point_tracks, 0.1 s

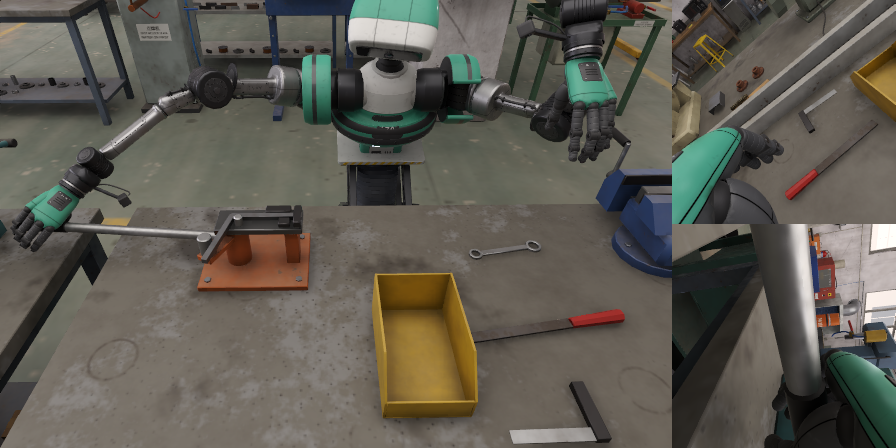R -689 40 986, -68 65 33, 2 46 -89, 21, tips 14 29 124, 21 65 125, 4 65 125, -12 65 122, -27 68 109. L 420 -157 790, 0 78 63, -2 -63 78, 96, tips 15 12 123, 21 -106 124, 4 -106 125, -13 -107 122, -28 -104 102. Camera 707, 0 -77 -64
0: (61.3, 206.0, 0.946)
1: (41.9, 236.2, 1.004)
2: (31.2, 245.0, 0.967)
3: (0.014, 0.029, 0.124)
4: (0.021, 0.065, 0.125)
5: (0.004, 0.065, 0.125)
6: (-0.012, 0.065, 0.122)
7: (-0.027, 0.068, 0.109)
10: (586.1, 73.2, 0.714)
11: (549.2, 123.8, 0.835)
12: (576.3, 153.7, 0.745)
13: (0.015, 0.012, 0.123)
14: (0.021, -0.106, 0.124)
15: (0.004, -0.106, 0.125)
16: (-0.013, -0.107, 0.122)
17: (-0.028, -0.104, 0.102)

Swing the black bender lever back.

0: (61.8, 213.4, 0.928)
1: (40.6, 242.8, 0.983)
2: (33.3, 248.9, 0.961)
3: (0.018, 0.040, 0.122)
4: (0.021, 0.064, 0.125)
7: (-0.027, 0.067, 0.109)
10: (585.9, 73.6, 0.714)
11: (549.1, 124.2, 0.835)
12: (576.1, 154.1, 0.745)
